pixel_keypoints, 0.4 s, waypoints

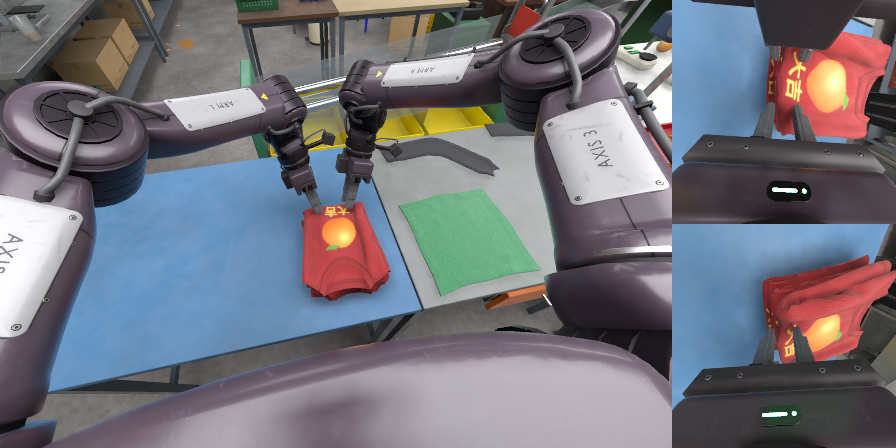R 30 -60 654, -18 84 51, 20 54 -82, 25. L -48 -47 647, 32 74 59, 19 56 -80, 25. Base. Camera 612, 0 -55 -83

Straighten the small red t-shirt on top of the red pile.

R524384432507436480514463462 L460398432481471461477443478 B500500500
